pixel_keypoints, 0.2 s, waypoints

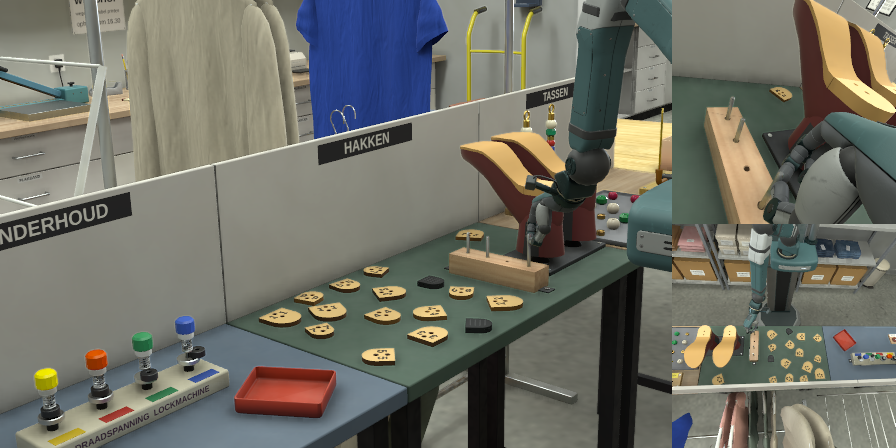R 383 41 1809, -27 91 32, 4 -32 95, 0, tips 17 35 107, 19 51 108, 7 44 68. Base. Camera 1440, -4 -96 -28

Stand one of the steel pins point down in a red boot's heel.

R713442499693528499691523499t501509495i502491494m500500498
